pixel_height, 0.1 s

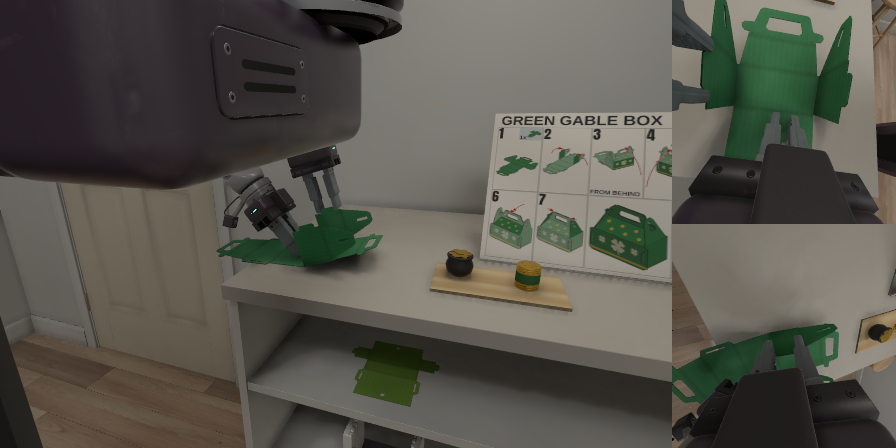R -21 201 769, 28 95 -11, 91 -30 -30, 29. L -75 270 699, 60 76 -23, -35 -1 -94, 14. Base. Camera 290, -1 30 95, 100 2 0

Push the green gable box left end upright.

R323204087497500491494 L300248017500500500500 B500500500
